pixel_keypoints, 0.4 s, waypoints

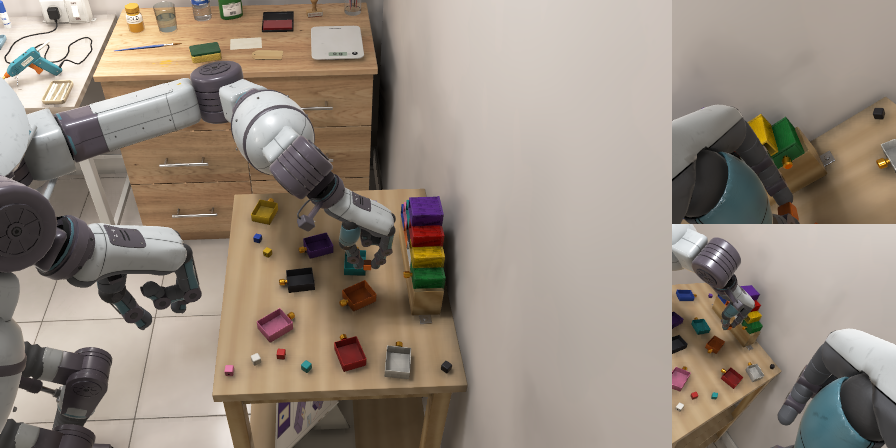R -218 105 799, 1 72 69, 89 -32 32, 11, tips 21 35 153, 23 80 154, 9 54 92. L 61 70 1241, 1 72 70, -100 7 -5, 2, tips 21 -42 153, 24 -73 155, 9 -55 81. Base. Camera 1834, -1 -72 -69

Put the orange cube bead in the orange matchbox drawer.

R304524500311633499339617501t500500500i500500500m500500500 L525520547519582544527583543t502493499i501508498m500500500 B500500500
